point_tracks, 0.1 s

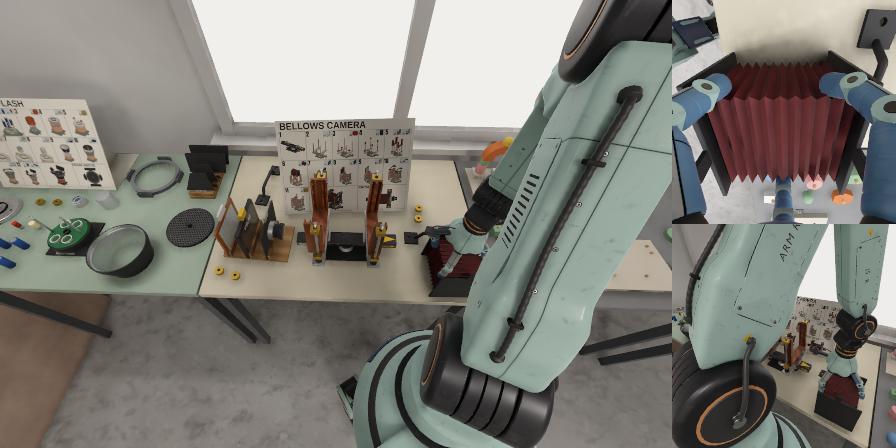R 302 86 738, -4 56 83, 52 -69 50, 114, tips 0 -58 148, 44 16 146, -78 44 142. Base. Camera 771, 0 -56 -83
0: (468.6, 231.3, 0.639)
1: (440.2, 275.2, 0.705)
2: (456.4, 237.3, 0.771)
3: (0.000, -0.058, 0.148)
4: (0.044, 0.016, 0.146)
5: (-0.078, 0.044, 0.142)
base: (0.000, 0.000, 0.000)

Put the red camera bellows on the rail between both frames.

0: (469.6, 225.6, 0.623)
1: (442.1, 269.2, 0.692)
2: (455.1, 234.5, 0.752)
3: (0.000, -0.046, 0.148)
4: (0.020, 0.017, 0.142)
5: (-0.044, 0.023, 0.152)
